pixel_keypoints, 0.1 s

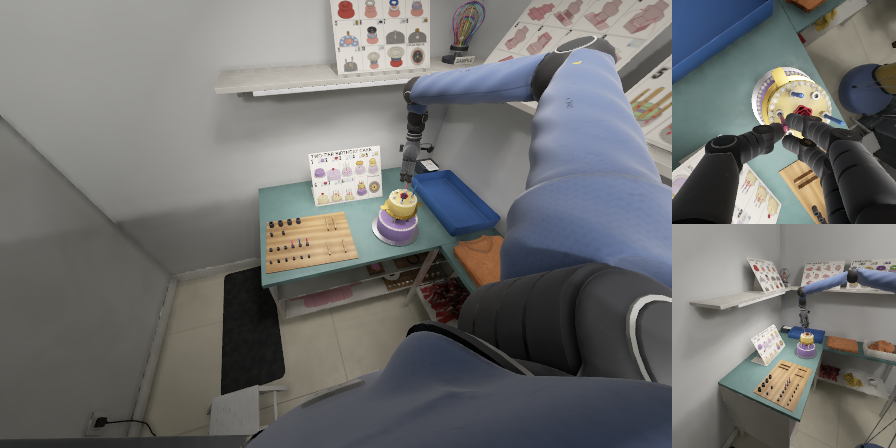R 325 -211 1030, 4 78 63, -39 59 -71, 0, tips 0 -10 176, 15 11 178, -15 8 177. Base. Camera 909, 0 -68 -73

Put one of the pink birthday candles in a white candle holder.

R574392501t500503499i500496499m500500500 B500500500
